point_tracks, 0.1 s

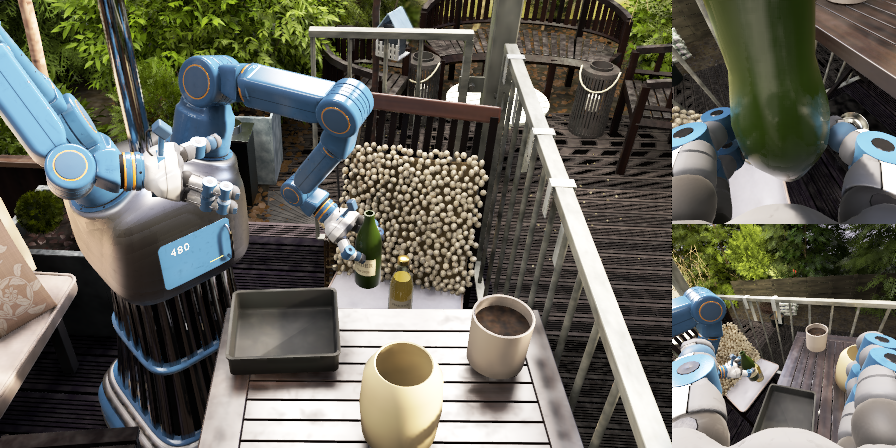R -190 -87 1042, 93 -5 37, 29 71 -64, 115, tips 0 -72 116, 15 70 117, -15 70 117. L 74 54 1588, 75 66 -4, -49 52 -70, 58, tips 0 41 115, 14 -39 117, -16 -40 117. Camera 1751, 0 -80 -60
0: (138.5, 170.2, 0.997)
1: (209.3, 142.3, 1.085)
2: (224.2, 197.4, 0.998)
3: (0.000, -0.072, 0.116)
4: (0.015, 0.070, 0.117)
5: (-0.015, 0.070, 0.117)
10: (328.2, 213.0, 1.593)
11: (357.9, 254.0, 1.561)
12: (372.5, 236.6, 1.616)
13: (0.000, 0.041, 0.115)
14: (0.014, -0.039, 0.117)
15: (-0.016, -0.040, 0.117)

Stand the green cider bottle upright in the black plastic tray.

0: (137.9, 169.9, 0.997)
1: (208.8, 142.0, 1.085)
2: (223.7, 197.0, 0.998)
10: (335.3, 203.0, 1.551)
11: (362.6, 245.8, 1.517)
12: (377.9, 232.7, 1.556)
13: (0.000, 0.019, 0.108)
14: (0.015, -0.021, 0.112)
15: (-0.014, -0.021, 0.112)
